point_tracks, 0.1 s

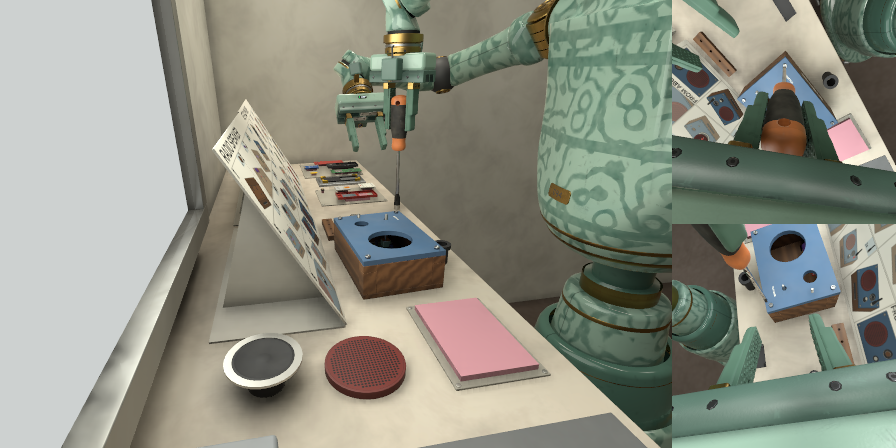R 72 -172 833, 15 91 -39, -98 10 -16, 50. L 121 -190 736, 2 93 37, 77 22 -60, 33. Base. Camera 1145, -3 -93 -37
0: (358.6, 99.0, 0.880)
1: (384.3, 141.8, 0.838)
2: (352.4, 143.9, 0.828)
10: (401.7, 53.2, 0.692)
11: (411.1, 123.3, 0.720)
12: (386.8, 121.4, 0.752)
base: (0.000, 0.000, 0.000)

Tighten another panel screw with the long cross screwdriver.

0: (358.6, 99.0, 0.880)
1: (384.3, 141.8, 0.838)
2: (352.4, 143.9, 0.827)
10: (401.3, 52.9, 0.692)
11: (403.0, 122.4, 0.730)
12: (393.8, 121.7, 0.742)
